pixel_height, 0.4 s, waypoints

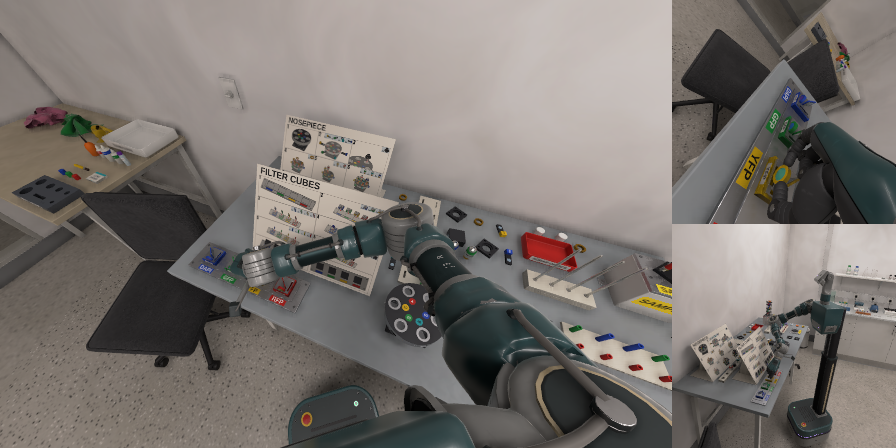R -244 642 314, 10 97 22, -91 0 41, 10, tips 18 29 107, 18 64 108, 7 45 63, -10 43 56, -22 42 51. Base. Head -14 51. Camera 680, 0 78 63, 100 0 0

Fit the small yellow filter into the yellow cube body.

R255276035500500500490t500505497i501493497m500500500r500500500l501499500 B500500500
